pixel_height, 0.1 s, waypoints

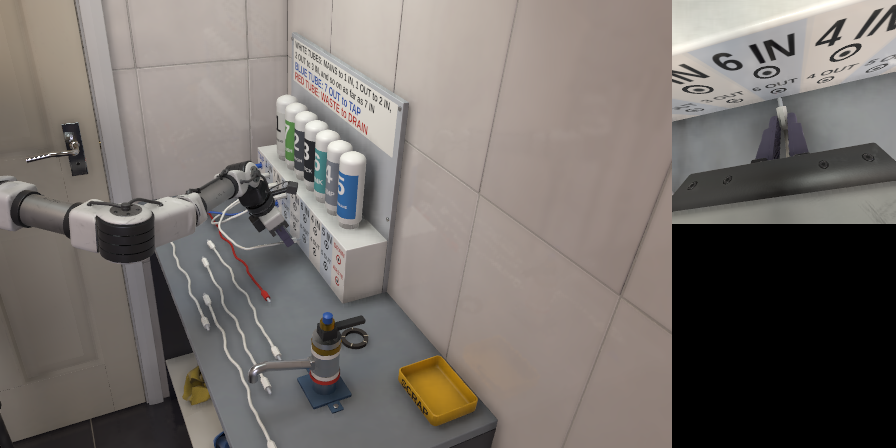R -86 802 1223, 44 87 21, 44 0 -90, 12. Base. Camera 856, 2 52 85, 100 -5 0

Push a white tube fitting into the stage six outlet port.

R293238052500501500488 B501500500
